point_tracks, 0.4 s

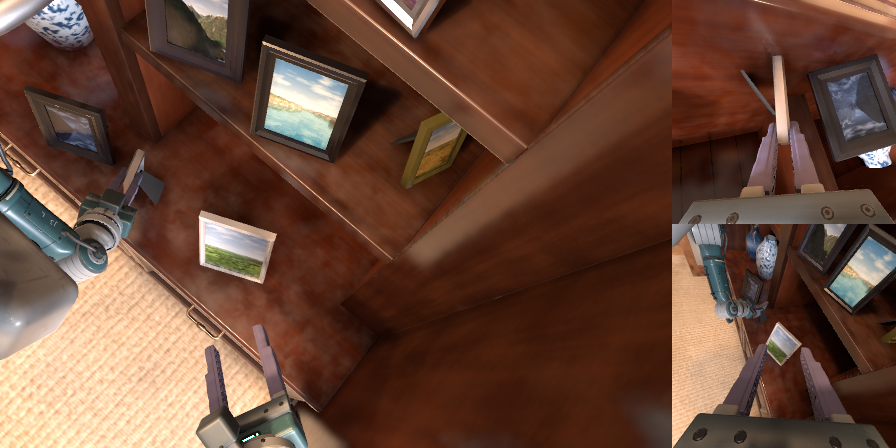R -108 135 573, -30 -53 79, 91 -40 8, 45. L -377 -86 965, 1 -62 79, -90 -35 -26, 14. Camera 1048, 17 -29 -94
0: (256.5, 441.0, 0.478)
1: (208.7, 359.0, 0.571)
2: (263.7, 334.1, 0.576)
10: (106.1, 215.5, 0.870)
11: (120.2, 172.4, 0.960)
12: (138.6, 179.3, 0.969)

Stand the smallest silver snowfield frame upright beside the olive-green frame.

0: (256.6, 441.1, 0.478)
1: (208.8, 359.1, 0.571)
2: (263.8, 334.1, 0.576)
10: (103.5, 212.3, 0.853)
11: (121.9, 170.2, 0.945)
12: (133.0, 174.4, 0.950)
